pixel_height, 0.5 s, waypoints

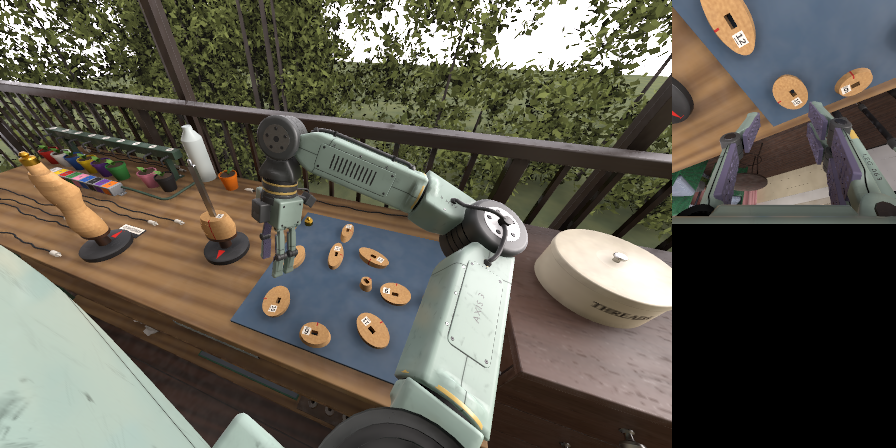R -131 380 325, -18 95 -27, 69 -7 -72, 56. Base. Camera 506, 0 66 75, 100 0 0

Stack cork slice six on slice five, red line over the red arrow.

R284274120510415495501 B500500500
